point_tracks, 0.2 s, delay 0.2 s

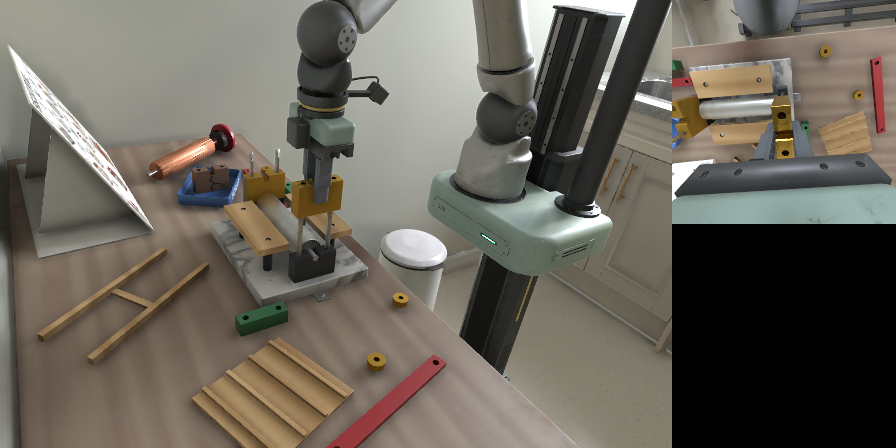R -31 -51 730, -9 86 51, 51 48 -72, 22. Base. Camera 506, 8 -86 -50
0: (320.3, 111.7, 0.669)
1: (308.1, 183.5, 0.745)
2: (321.4, 195.4, 0.715)
base: (0.000, 0.000, 0.000)

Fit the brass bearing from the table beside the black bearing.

0: (319.8, 117.8, 0.674)
1: (311.1, 191.5, 0.742)
2: (317.4, 197.2, 0.728)
